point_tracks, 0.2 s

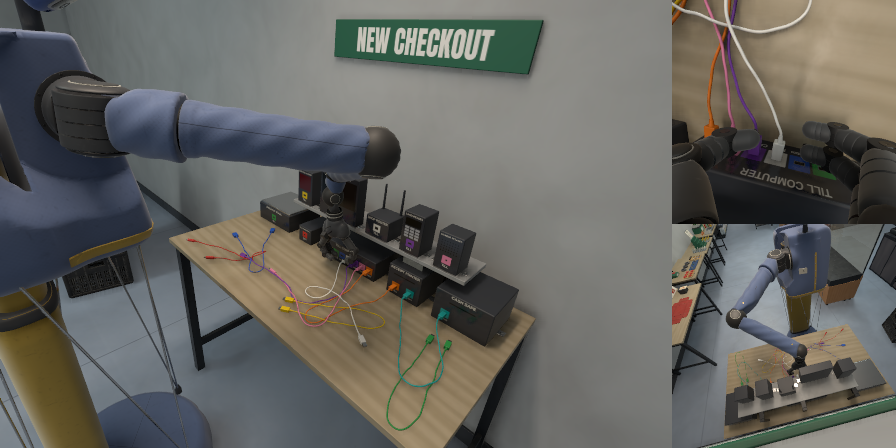R 13 138 1367, 9 90 42, -78 -20 59, 48, tips 0 -40 159, 15 30 160, -15 31 160. Base. Camera 787, 6 -89 -45
0: (335.6, 231.1, 1.316)
1: (345.5, 261.1, 1.347)
2: (331.6, 256.6, 1.387)
3: (0.000, -0.040, 0.159)
4: (0.015, 0.030, 0.160)
5: (-0.015, 0.031, 0.160)
base: (0.000, 0.000, 0.000)

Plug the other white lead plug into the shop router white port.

0: (334.2, 228.3, 1.286)
1: (341.2, 259.6, 1.317)
2: (329.6, 254.0, 1.357)
3: (0.000, -0.033, 0.159)
4: (0.015, 0.031, 0.160)
